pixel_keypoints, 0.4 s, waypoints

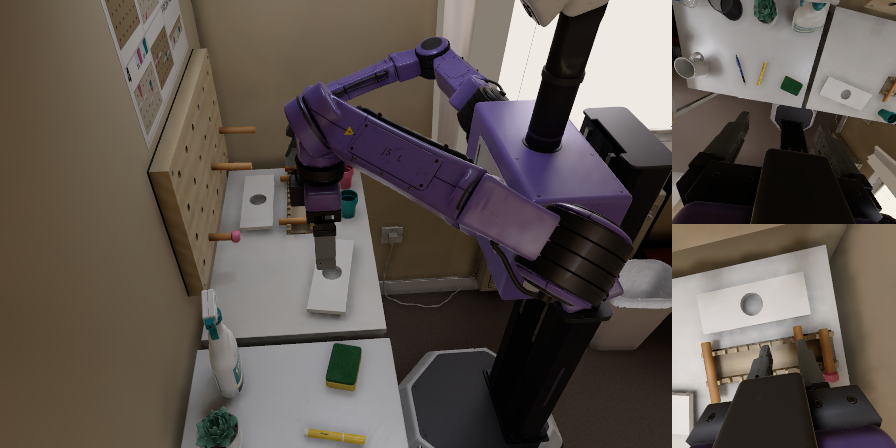R -137 -198 1509, -41 69 59, -6 -67 74, 37. L -18 21 778, 2 74 67, -7 -67 74, 94. Base. Camera 1723, -2 -74 -67

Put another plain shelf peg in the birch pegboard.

R480368540465423537465405540 L485426500 B500500500
